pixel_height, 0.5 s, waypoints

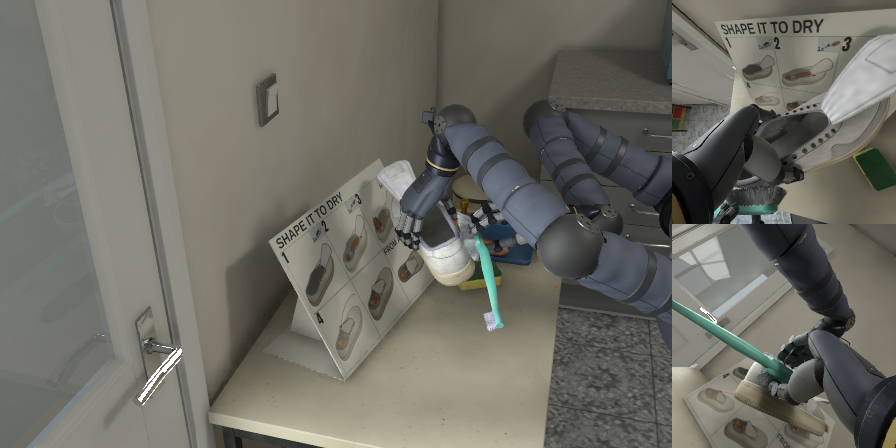R 236 647 1152, -88 47 6, -47 -86 -18, 38, tips 16 20 124, 24 72 126, 6 72 125, -10 43 56, -22 41 51. L 157 668 1235, 34 91 22, 90 -39 20, 79, tips 17 -3 125, 21 -101 126, 5 -94 125, -13 -94 122, -27 -95 107. Camera 905, -2 47 88, 100 4 0

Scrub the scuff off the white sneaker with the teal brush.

R484249249500500500485t502535489i498481495m499484494r500499500l501499500 L432225238500499500487t501460494i500512503m500516500r500505500l500500500
